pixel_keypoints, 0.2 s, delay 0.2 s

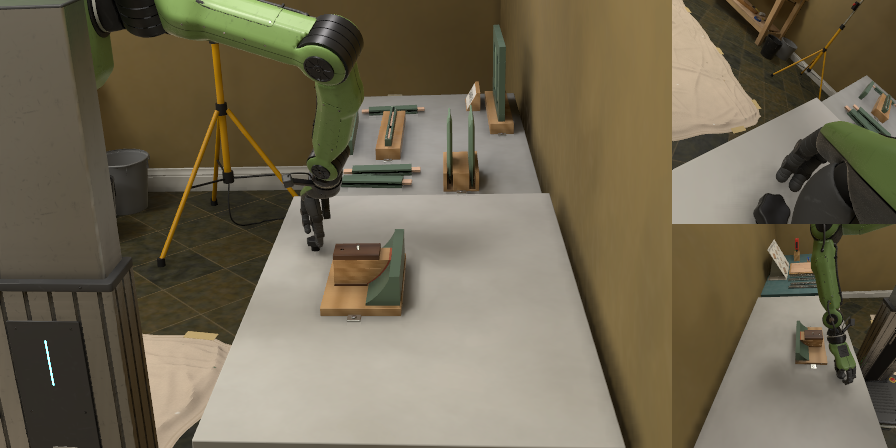R -42 19 1940, 6 92 38, -23 -36 90, 57, tips 15 11 124, 24 83 126, 7 83 125, -10 40 66. Base. Camera 771, -5 -93 -37

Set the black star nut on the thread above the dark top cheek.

R475438504483531502475509505t500500500i500500500m500500500r500500500 B500500500
